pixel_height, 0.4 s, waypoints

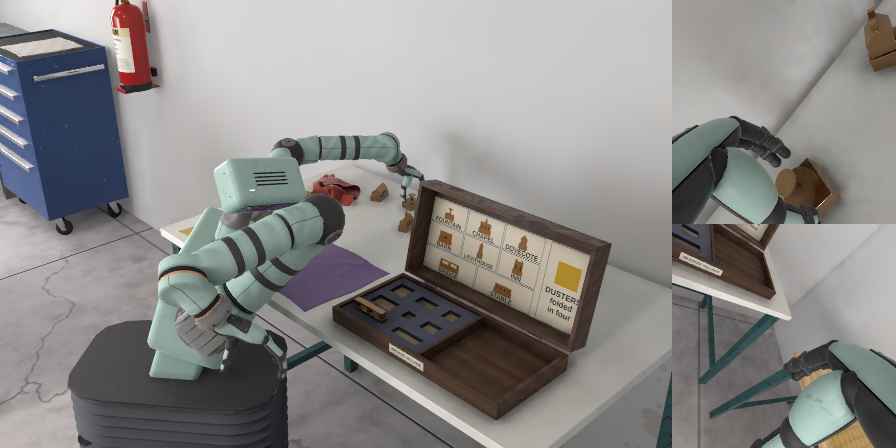R -160 768 1039, 0 100 0, 100 0 -10, 81, tips 13 -10 103, 18 89 104, 3 90 105. L 209 917 2084, 0 100 0, -83 0 -55, 52, tips 13 -9 105, 18 -73 106, 4 -74 105. Base. Camera 953, -1 43 90, 100 3 0

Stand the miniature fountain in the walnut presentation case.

R252368186500500500500 L412201021500500500502t500503500i500501500m500501500 B500500500
